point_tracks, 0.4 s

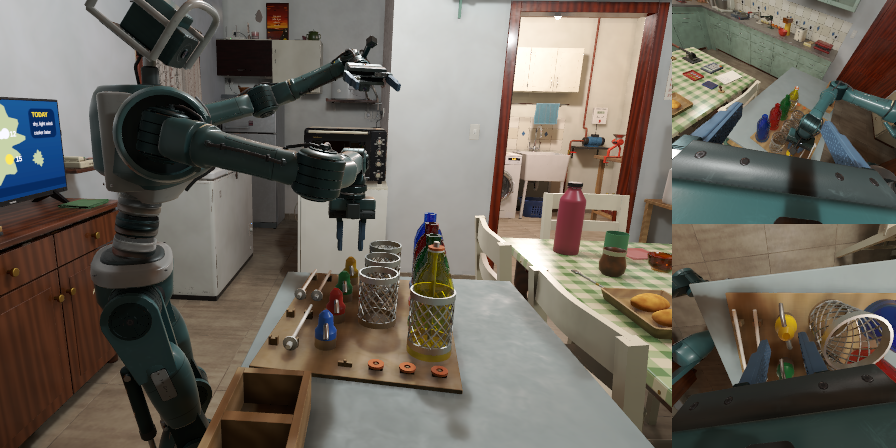R 35 53 1134, -3 97 23, 100 2 7, 40. L 110 -373 1229, 29 57 -77, -95 5 -32, 110. Base. Camera 421, 2 -97 -23
0: (351.1, 196.8, 1.107)
1: (337.2, 244.2, 1.132)
2: (361.2, 244.5, 1.137)
10: (361.0, 70.5, 1.321)
11: (353.3, 83.4, 1.208)
12: (397.7, 85.6, 1.249)
base: (0.000, 0.000, 0.000)

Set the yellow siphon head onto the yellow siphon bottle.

0: (351.5, 202.4, 1.110)
1: (337.6, 249.6, 1.135)
2: (361.5, 249.9, 1.139)
10: (361.0, 70.4, 1.321)
11: (353.3, 83.4, 1.208)
12: (397.7, 85.6, 1.249)
